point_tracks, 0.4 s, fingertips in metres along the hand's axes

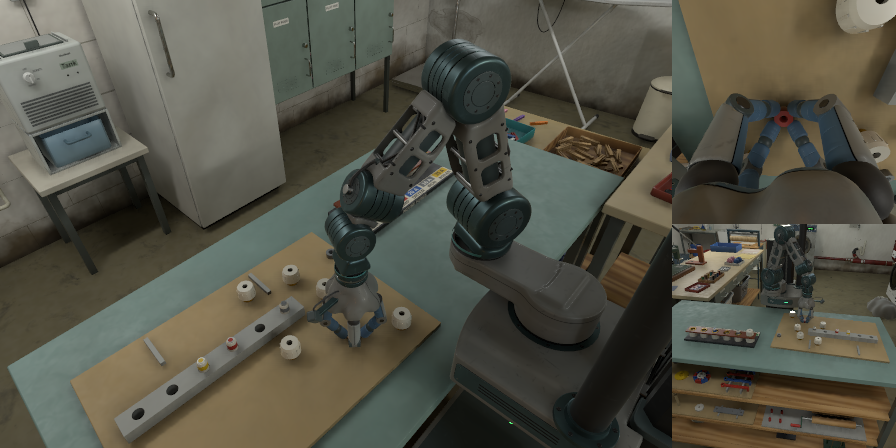R 35 216 898, 5 77 64, -2 -64 77, 21, tips 0 -20 158, 20 0 158, 0 20 157, -21 0 158. Base. Camera 771, -4 -77 -64
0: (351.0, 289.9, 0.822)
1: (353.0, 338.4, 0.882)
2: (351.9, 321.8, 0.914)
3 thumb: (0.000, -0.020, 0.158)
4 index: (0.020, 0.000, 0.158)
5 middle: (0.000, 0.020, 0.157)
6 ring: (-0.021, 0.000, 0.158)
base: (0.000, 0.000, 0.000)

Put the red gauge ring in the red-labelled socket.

0: (350.6, 282.4, 0.809)
1: (352.5, 328.8, 0.875)
2: (351.8, 318.6, 0.894)
3 thumb: (0.000, -0.013, 0.154)
4 index: (0.006, 0.000, 0.151)
5 middle: (0.000, 0.008, 0.152)
6 ring: (-0.008, 0.000, 0.152)
